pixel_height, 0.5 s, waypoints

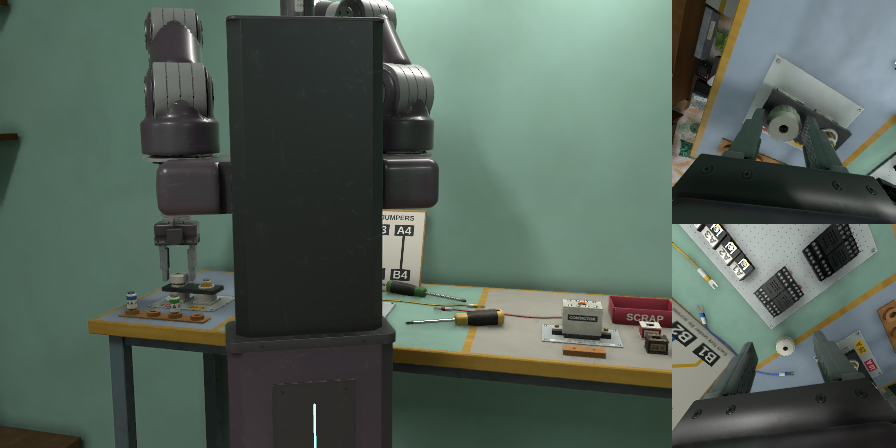R -114 277 1534, 0 100 0, -69 0 -73, 72. L -363 353 1549, 0 100 0, 100 0 5, 50. Base. Camera 416, 0 15 99, 100 1 0

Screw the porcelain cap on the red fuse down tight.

R285242138 L178274063500582500487 B500500500
